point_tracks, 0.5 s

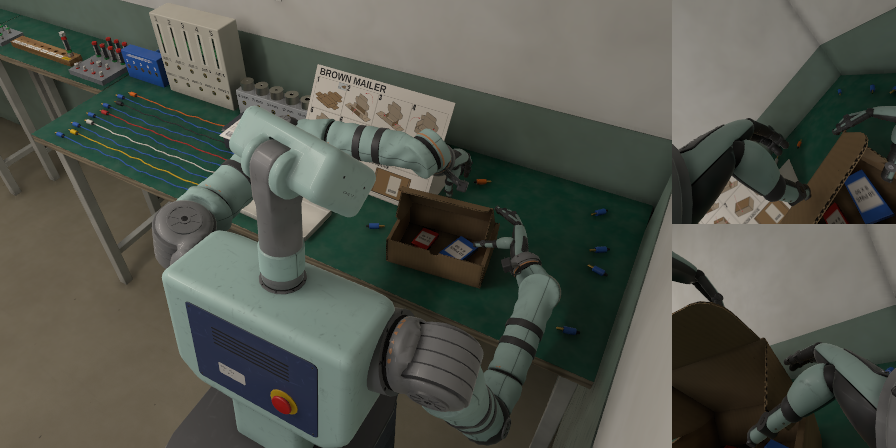R 347 7 1270, -66 -28 70, 57 -79 23, 81, tips 13 -10 103, 17 88 104, 3 89 105. L 261 -90 1206, 16 59 79, -58 71 -41, 52, tips 13 -7 105, 18 -71 105, 3 -72 105. Base. Camera 1037, -5 -72 -70
0: (535.8, 241.9, 1.186)
1: (476.3, 243.8, 1.258)
2: (498.9, 208.7, 1.281)
3: (0.013, -0.010, 0.103)
4: (0.017, 0.088, 0.104)
5: (0.003, 0.089, 0.105)
10: (456.4, 142.2, 1.111)
11: (447.7, 192.9, 1.191)
12: (464.0, 170.3, 1.221)
13: (0.013, -0.007, 0.105)
14: (0.018, -0.071, 0.105)
15: (0.003, -0.072, 0.105)
base: (0.000, 0.000, 0.000)

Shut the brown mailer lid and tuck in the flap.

0: (533.4, 254.4, 1.192)
1: (475.8, 242.2, 1.267)
2: (507.2, 215.3, 1.287)
3: (0.013, -0.010, 0.104)
4: (0.017, 0.089, 0.104)
10: (457.3, 143.7, 1.116)
11: (447.2, 196.1, 1.192)
12: (465.1, 171.7, 1.227)
13: (0.013, -0.004, 0.105)
14: (0.018, -0.075, 0.105)
15: (0.003, -0.075, 0.105)
